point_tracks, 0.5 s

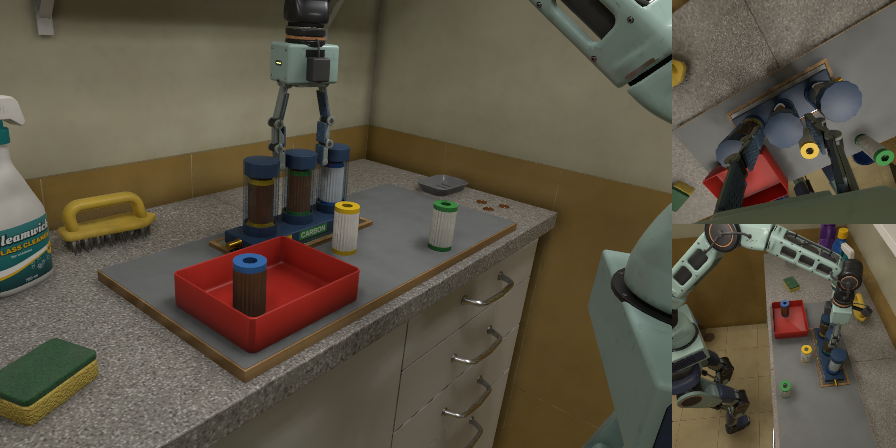R -60 -117 933, -6 93 36, 81 -16 56, 72. Base. Camera 1268, 7 -93 -36
0: (302.7, 82.3, 0.890)
1: (276.4, 157.0, 0.907)
2: (322.1, 151.9, 0.959)
base: (0.000, 0.000, 0.000)

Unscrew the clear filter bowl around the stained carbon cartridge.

0: (303.2, 82.3, 0.890)
1: (282.8, 156.1, 0.914)
2: (316.1, 152.7, 0.952)
